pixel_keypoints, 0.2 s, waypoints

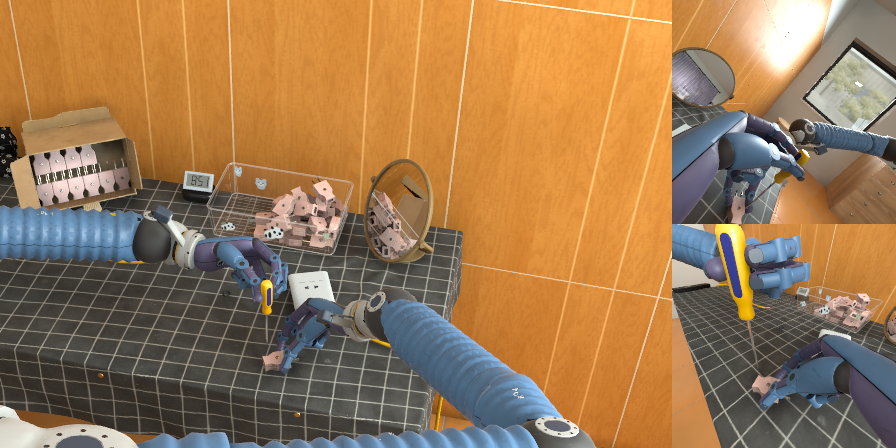R -85 219 1787, -64 69 34, -26 -61 74, 15, tips 17 19 145, 15 61 142, 7 37 67, -9 32 59. L -113 105 1688, 51 60 -62, -86 33 -39, 13, tips 16 -27 145, 24 -55 142, 7 -55 142, -9 -29 61. Camera 1936, 3 -77 -64

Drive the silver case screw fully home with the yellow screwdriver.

R494625500450702503447688497t497509501i501490497m500499499r500500500 L390534502423601504434594501t503470497i497515494m498513493r500500500
